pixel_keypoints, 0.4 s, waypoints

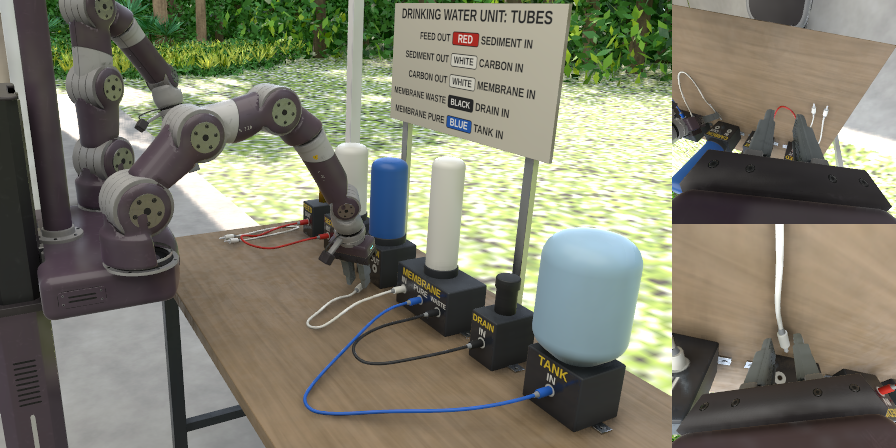R 52 130 1507, 15 79 59, -88 -17 45, 28. L -363 -144 1613, 27 94 23, -41 -10 91, 28. Base. Camera 636, 2 -95 -32

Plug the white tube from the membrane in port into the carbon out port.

R513535504529597504511591504 L340344500 B500500500
